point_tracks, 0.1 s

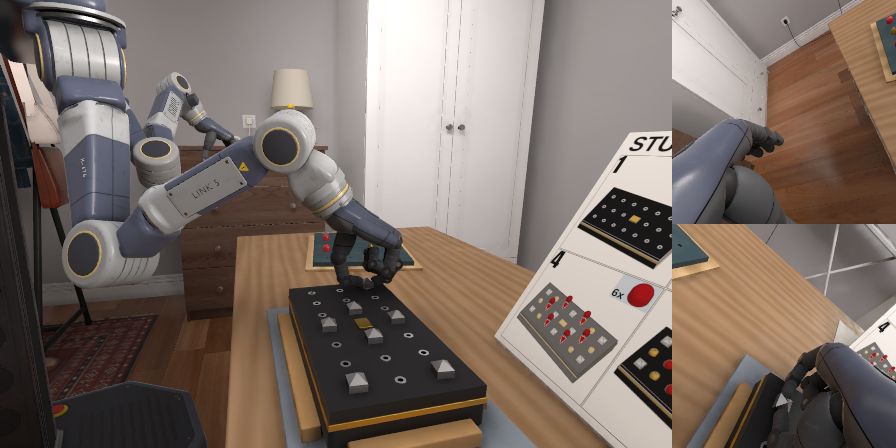R 46 94 528, 0 98 21, 97 -5 23, 5, tips 17 33 106, 19 59 108, 7 45 62, -10 42 56, -22 42 51. L -336 -175 1092, 1 98 20, -85 11 -51, 96, tips 15 12 123, 21 -106 124, 4 -106 125, -13 -107 122, -28 -104 102. Base. Camera 248, 0 -98 -21
0: (368.9, 205.6, 0.503)
1: (358.9, 289.3, 0.525)
2: (375.2, 287.8, 0.531)
3: (0.017, 0.033, 0.106)
4: (0.019, 0.059, 0.108)
5: (0.007, 0.045, 0.062)
6: (-0.010, 0.042, 0.056)
7: (-0.022, 0.042, 0.051)
10: (218.7, 121.8, 1.068)
11: (201.2, 164.4, 1.062)
12: (240.8, 163.3, 1.122)
13: (0.015, 0.012, 0.123)
14: (0.021, -0.106, 0.124)
15: (0.004, -0.106, 0.125)
16: (-0.013, -0.107, 0.122)
17: (-0.028, -0.104, 0.102)
base: (0.000, 0.000, 0.000)

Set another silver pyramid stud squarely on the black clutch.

0: (368.8, 205.9, 0.503)
1: (360.3, 289.5, 0.525)
2: (373.7, 288.3, 0.530)
3: (0.018, 0.040, 0.103)
4: (0.020, 0.051, 0.104)
7: (-0.022, 0.042, 0.050)
10: (218.6, 121.8, 1.068)
11: (201.1, 164.3, 1.062)
12: (240.8, 163.2, 1.122)
